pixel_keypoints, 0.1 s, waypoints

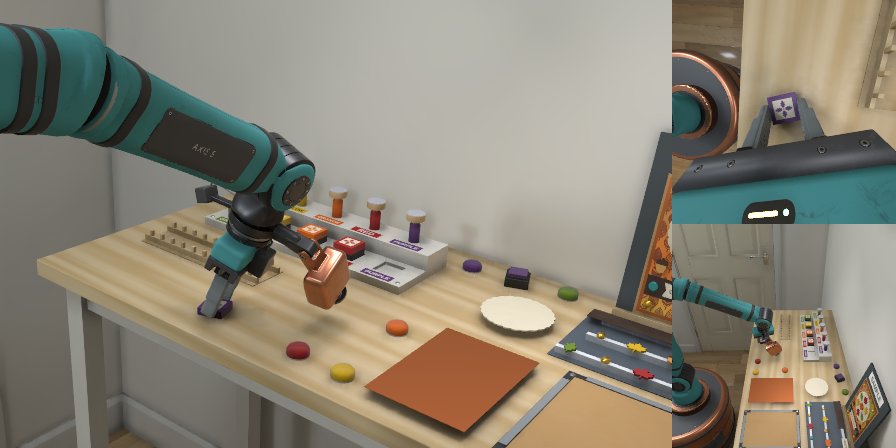R -170 110 1217, -40 80 44, 31 -33 89, 37. Base. Camera 1380, 5 -93 -37

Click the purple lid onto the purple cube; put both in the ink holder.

R433484492395592501413574492 B500500500
